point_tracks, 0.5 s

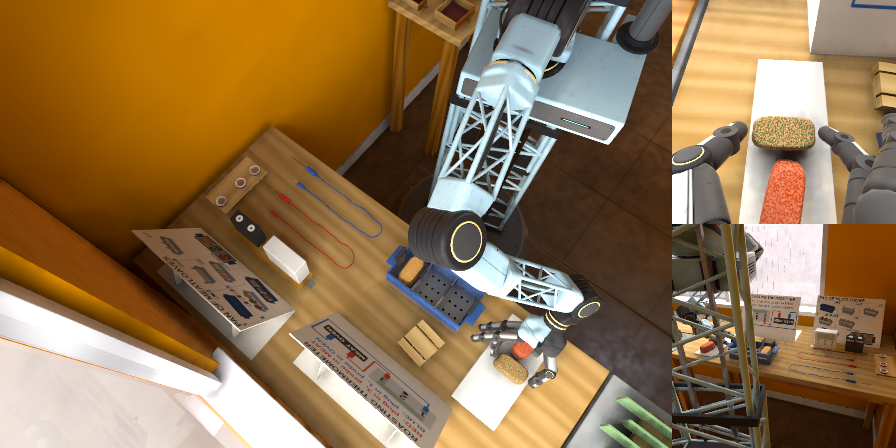R 482 381 1403, -36 75 56, -75 -59 31, 96, tips 0 -62 176, 30 123 158, 0 58 178, -30 123 158. Base. Camera 1526, -6 -39 -92
0: (539.6, 336.4, 1.336)
1: (532.5, 379.0, 1.385)
2: (495.6, 349.9, 1.420)
3: (0.000, -0.062, 0.176)
4: (0.030, 0.123, 0.158)
5: (0.000, 0.058, 0.178)
6: (-0.030, 0.123, 0.158)
base: (0.000, 0.000, 0.000)

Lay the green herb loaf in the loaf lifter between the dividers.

0: (539.2, 336.7, 1.338)
1: (531.0, 378.2, 1.389)
2: (496.4, 351.0, 1.422)
3: (0.000, -0.057, 0.176)
4: (0.030, 0.125, 0.157)
5: (0.000, 0.053, 0.178)
6: (-0.030, 0.124, 0.157)
